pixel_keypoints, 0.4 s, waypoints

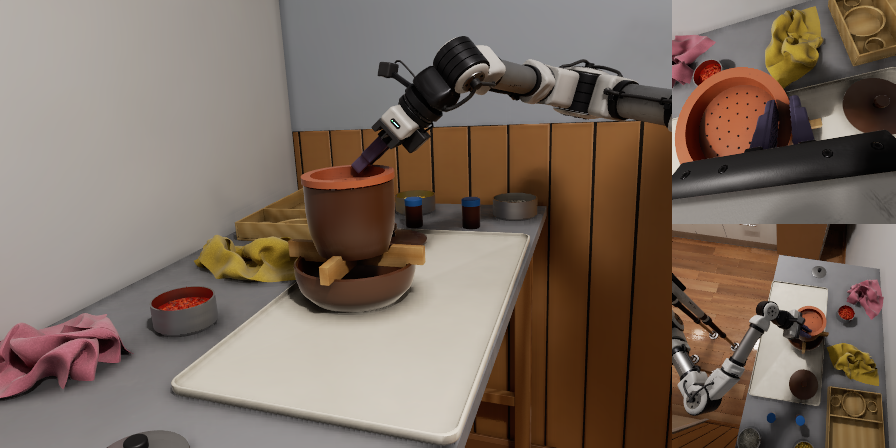R 46 -102 972, -63 60 49, 42 -27 87, 16. Camera 375, -8 -96 -26

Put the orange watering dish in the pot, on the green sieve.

R576337501519416488534406513
